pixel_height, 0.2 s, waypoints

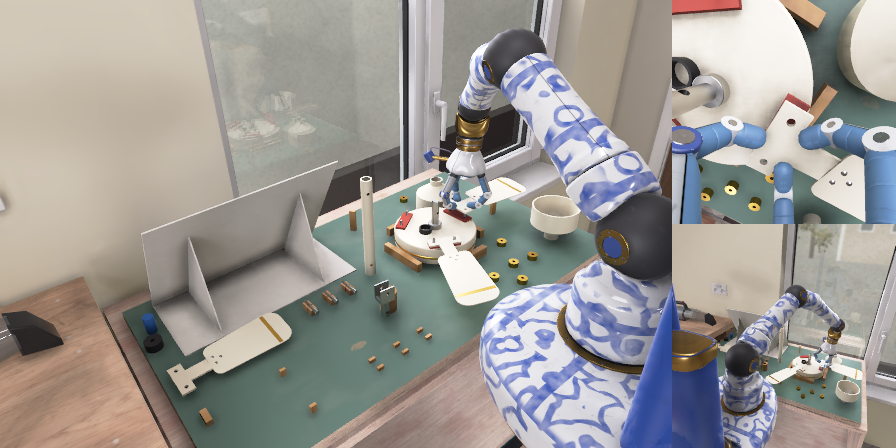R 259 635 1087, -10 99 -9, 81 13 58, 31, tips 0 -26 132, 20 11 133, -20 11 133. Base. Camera 733, -4 52 85, 100 8 0

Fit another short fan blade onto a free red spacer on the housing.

R459205099501500499485t500507497i488493493m511492493 B500500500
